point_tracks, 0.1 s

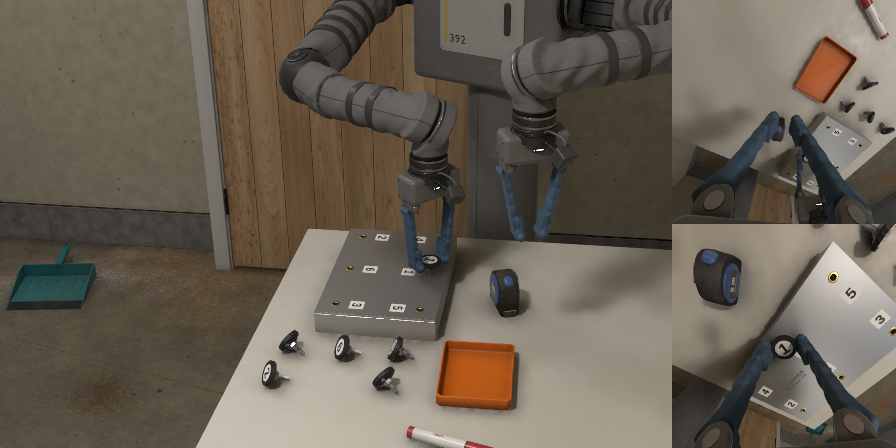R 160 57 1869, 5 89 45, -84 28 -46, 38. L 294 8 1656, 5 89 45, -99 11 -12, 18. Camera 1776, -5 -89 -45
0: (427.9, 192.8, 1.815)
1: (442.1, 251.6, 1.882)
2: (414.8, 261.4, 1.855)
10: (531.8, 155.1, 1.602)
11: (517.1, 229.4, 1.654)
12: (541.1, 226.6, 1.658)

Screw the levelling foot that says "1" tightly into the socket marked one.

0: (427.8, 192.8, 1.815)
1: (441.9, 249.3, 1.890)
2: (414.8, 263.8, 1.848)
10: (531.7, 155.0, 1.602)
11: (516.9, 229.3, 1.654)
12: (540.9, 226.6, 1.658)
